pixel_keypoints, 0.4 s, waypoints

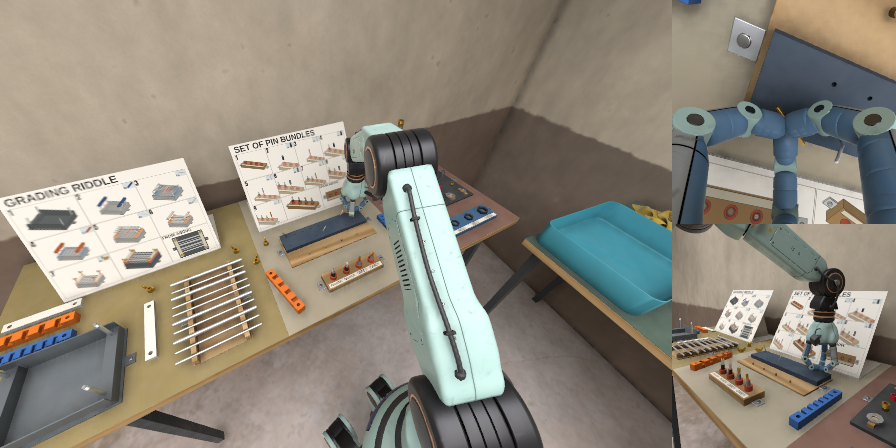R 63 -46 908, -1 70 71, -94 24 -25, 0, tips 0 -7 132, 7 4 133, -6 5 132. Base. Camera 638, 0 -71 -71

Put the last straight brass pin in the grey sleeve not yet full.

R518440502519478503511481500t500492500i506503499m493503500
